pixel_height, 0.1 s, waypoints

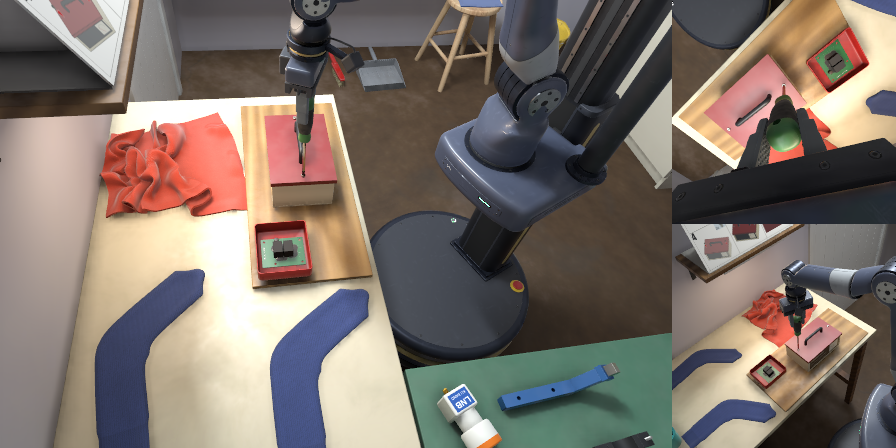R -12 561 682, -1 100 0, -23 0 -97, 32. Base. Camera 843, 6 80 60, 100 -8 0

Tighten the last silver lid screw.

R305110280499558501468 B501500500
